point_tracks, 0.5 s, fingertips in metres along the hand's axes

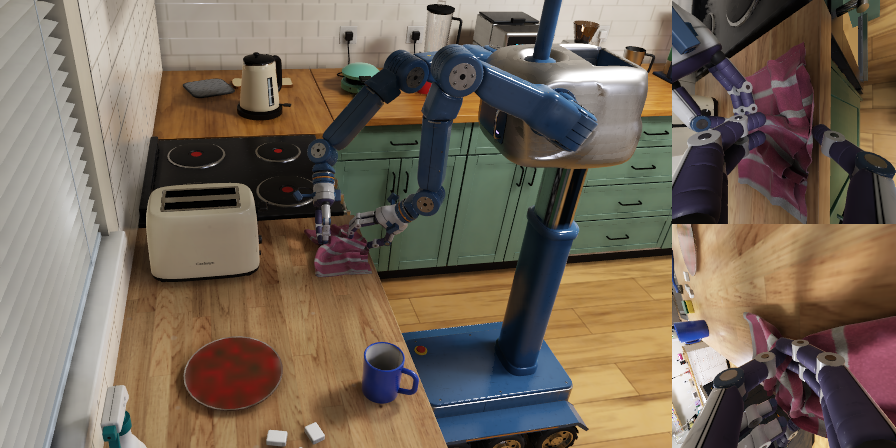R -30 37 1589, 3 98 -18, -16 18 97, 0, tips 0 -6 146, 12 -1 146, -12 7 148. L 66 35 1598, -70 42 58, 71 52 48, 51, tips 0 40 145, 12 -28 147, -12 -28 147. Camera 931, 5 -84 -54
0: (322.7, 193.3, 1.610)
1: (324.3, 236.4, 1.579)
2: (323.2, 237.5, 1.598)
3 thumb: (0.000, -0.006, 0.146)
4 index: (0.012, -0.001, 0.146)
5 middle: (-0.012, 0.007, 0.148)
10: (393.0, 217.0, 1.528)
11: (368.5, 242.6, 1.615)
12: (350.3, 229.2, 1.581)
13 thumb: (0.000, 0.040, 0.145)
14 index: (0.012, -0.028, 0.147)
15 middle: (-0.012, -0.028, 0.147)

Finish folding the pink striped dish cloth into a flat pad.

0: (322.3, 193.8, 1.610)
1: (323.9, 236.8, 1.579)
2: (322.9, 238.0, 1.598)
3 thumb: (0.000, 0.008, 0.138)
4 index: (0.012, -0.010, 0.141)
5 middle: (-0.012, -0.007, 0.142)
10: (393.6, 218.4, 1.530)
11: (367.6, 243.5, 1.611)
12: (354.5, 234.3, 1.589)
13 thumb: (0.000, 0.028, 0.144)
14 index: (0.012, -0.019, 0.146)
15 middle: (-0.012, -0.018, 0.145)
